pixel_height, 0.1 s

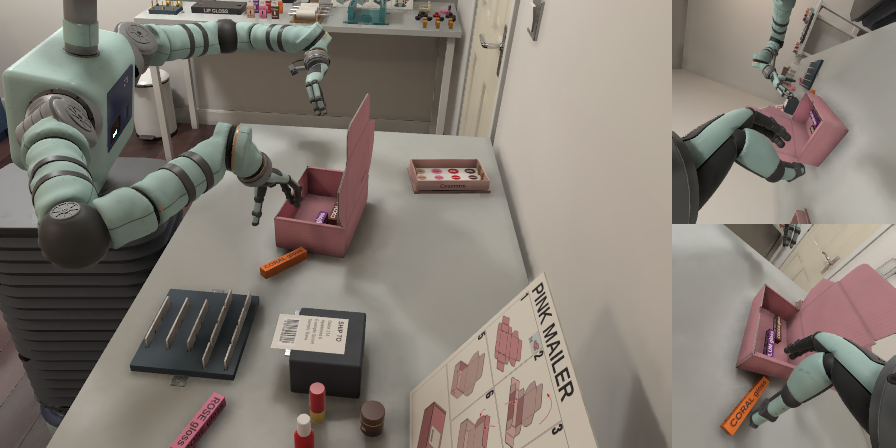R -111 602 926, 0 100 0, 68 0 74, 81, tips 13 -11 103, 17 89 104, 3 89 105. L -28 556 1311, 30 87 -39, 18 34 92, 34, tips 13 -16 105, 18 -63 106, 4 -62 106. Base. Camera 726, 1 56 83, 100 -1 0

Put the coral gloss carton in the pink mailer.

R274209124t500500500i500500500m500500500 L321109170500500500501t501501500i500500500m500500500 B507528437
